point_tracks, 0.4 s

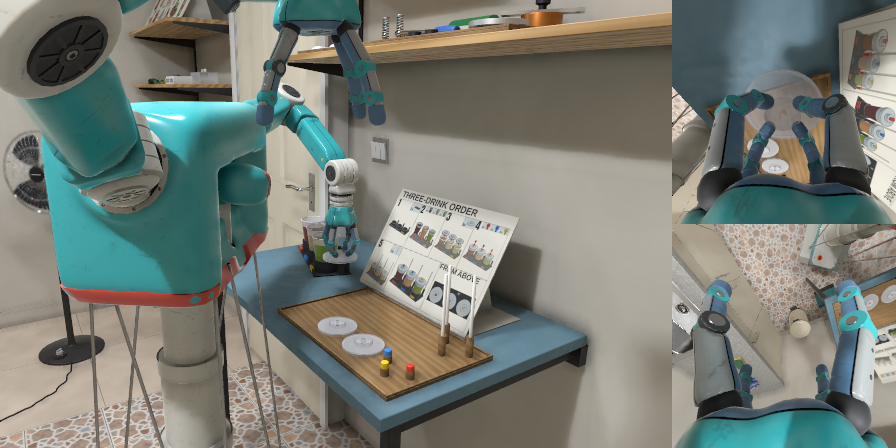R -19 -114 519, 0 97 25, 62 -20 76, 126, tips 0 -73 123, 72 0 123, 0 72 123, -72 0 123. L 12 73 1373, -1 97 26, 50 -22 84, 32, tips 0 22 122, 24 0 122, 0 -24 122, -22 0 121. Base. Camera 549, 0 -97 -25
0: (315.2, -18.5, 0.489)
1: (263.7, 112.6, 0.463)
2: (358.4, 108.4, 0.574)
3: (0.000, -0.073, 0.123)
4: (0.072, 0.000, 0.123)
5: (0.000, 0.072, 0.123)
6: (-0.072, 0.000, 0.123)
10: (340.1, 206.6, 1.342)
11: (344.2, 247.7, 1.395)
12: (334.5, 252.8, 1.351)
13: (0.000, 0.022, 0.122)
14: (0.024, 0.000, 0.122)
15: (0.000, -0.024, 0.122)
16: (-0.022, 0.000, 0.121)
base: (0.000, 0.000, 0.000)

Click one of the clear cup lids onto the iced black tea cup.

0: (315.4, -18.4, 0.489)
1: (263.9, 112.7, 0.463)
2: (358.6, 108.4, 0.574)
10: (339.8, 187.7, 1.427)
11: (342.7, 227.7, 1.474)
12: (336.2, 230.7, 1.443)
13: (0.000, 0.003, 0.112)
14: (-0.005, 0.000, 0.106)
15: (0.000, 0.004, 0.106)
16: (0.003, 0.000, 0.107)
